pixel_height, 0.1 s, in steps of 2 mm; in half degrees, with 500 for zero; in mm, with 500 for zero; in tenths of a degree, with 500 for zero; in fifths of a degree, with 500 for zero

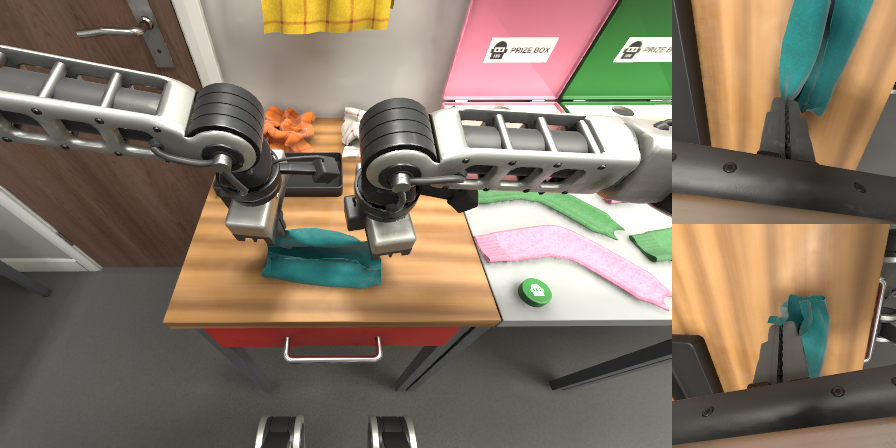R 59 365 256, 4 98 21, 15 20 -97, 2. L -90 364 277, 4 98 21, -12 21 -97, 2. Base. Head 0 52. Camera 1248, 0 79 62, 100 0 0

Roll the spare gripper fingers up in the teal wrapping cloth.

R374243443502500500498 L274231443502500500498
